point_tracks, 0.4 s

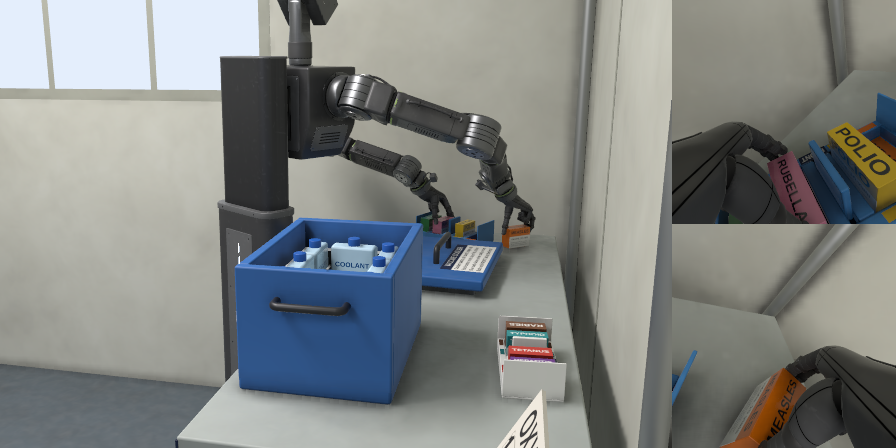R 534 17 2207, 1 97 23, 91 -10 40, 73, tips 12 -5 105, 20 82 106, 5 80 105, -9 35 48, -18 35 43. L 335 -17 2329, 29 96 1, -61 19 -77, 78, tips 13 7 104, 20 -84 106, 6 -83 105, -9 -36 47, -18 -35 43. Base. Camera 580, 0 -97 -23
0: (517.5, 188.7, 2.180)
1: (502.6, 230.3, 2.188)
2: (528.2, 227.0, 2.226)
3: (0.012, -0.005, 0.105)
4: (0.020, 0.082, 0.106)
5: (0.005, 0.080, 0.105)
6: (-0.009, 0.035, 0.048)
7: (-0.018, 0.035, 0.043)
10: (431.5, 180.8, 2.329)
11: (434.4, 220.5, 2.292)
12: (450.1, 214.8, 2.367)
13: (0.013, 0.007, 0.104)
14: (0.020, -0.084, 0.106)
15: (0.006, -0.083, 0.105)
16: (-0.009, -0.036, 0.047)
17: (-0.018, -0.035, 0.043)
base: (0.000, 0.000, 0.000)

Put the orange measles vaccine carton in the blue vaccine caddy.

0: (508.0, 159.9, 2.184)
1: (498.3, 201.8, 2.179)
2: (516.6, 199.5, 2.224)
3: (0.012, 0.005, 0.107)
4: (0.020, 0.078, 0.107)
5: (0.005, 0.073, 0.105)
7: (-0.018, 0.036, 0.043)
10: (429.5, 150.6, 2.317)
11: (434.0, 189.8, 2.284)
12: (447.3, 185.3, 2.354)
13: (0.012, 0.005, 0.104)
14: (0.020, -0.087, 0.105)
15: (0.006, -0.065, 0.105)
16: (-0.008, -0.034, 0.056)
17: (-0.017, -0.033, 0.050)
